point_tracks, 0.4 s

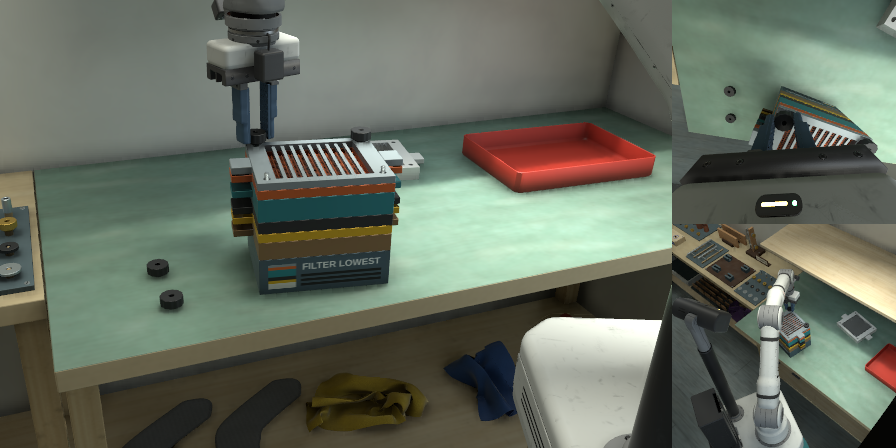R -106 -123 969, -3 90 44, 78 -25 57, 26. Camera 1302, 3 -89 -45
0: (252.6, 38.3, 0.916)
1: (239.3, 133.2, 0.956)
2: (269.0, 126.9, 0.982)

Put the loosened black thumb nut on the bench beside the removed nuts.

0: (252.9, 38.6, 0.916)
1: (236.2, 135.3, 0.949)
2: (272.2, 125.4, 0.989)
